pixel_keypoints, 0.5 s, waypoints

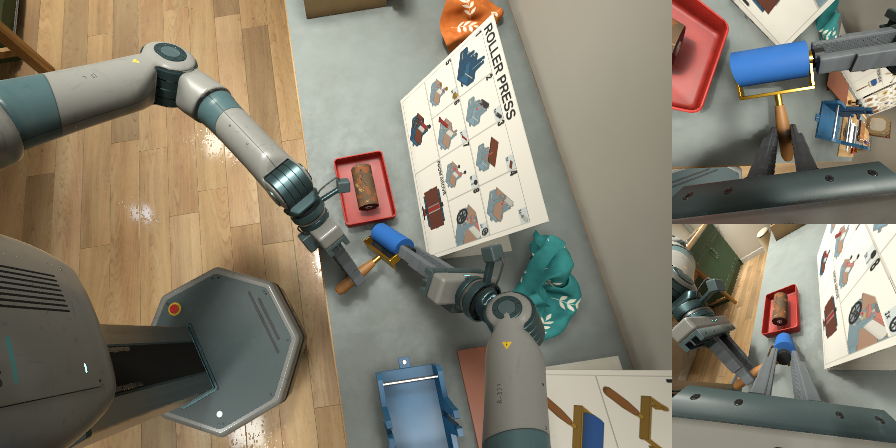R 153 60 786, -42 -33 85, 88 7 46, 24. L 40 112 837, 49 71 51, 41 32 -85, 23. Base. Camera 890, -5 -27 -96

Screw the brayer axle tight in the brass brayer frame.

R613582500563541496585543504 L490518498519578511515572488 B500500500
